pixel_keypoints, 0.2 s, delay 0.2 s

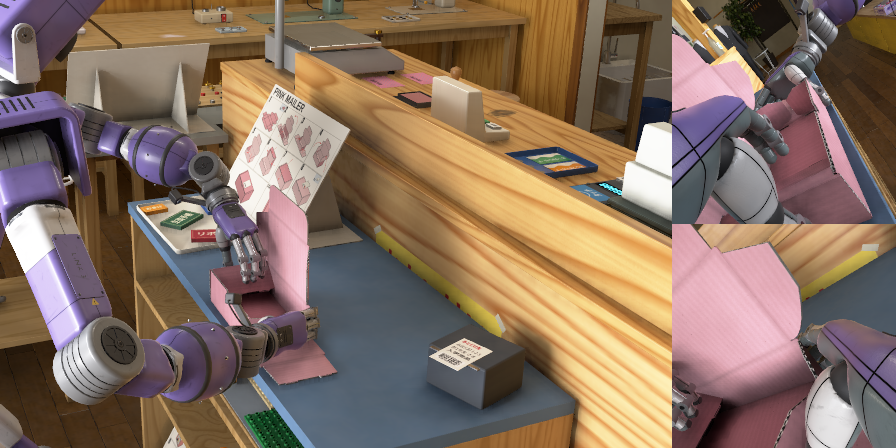R -112 171 1789, -31 -3 95, 95 -10 30, 96, tips -17 -16 112, 22 121 114, 5 115 124, -13 116 118. L -187 97 1919, 12 98 14, -52 -6 85, 63, tips 15 -7 125, 21 -86 125, 4 -86 125, -13 -86 122. Base. Camera 1670, 3 -93 -37

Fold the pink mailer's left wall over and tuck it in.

R455653500t500511503i500498502m500495502r500492503 L394485498394572499412580502t500499500i500502500m500502500r500502500
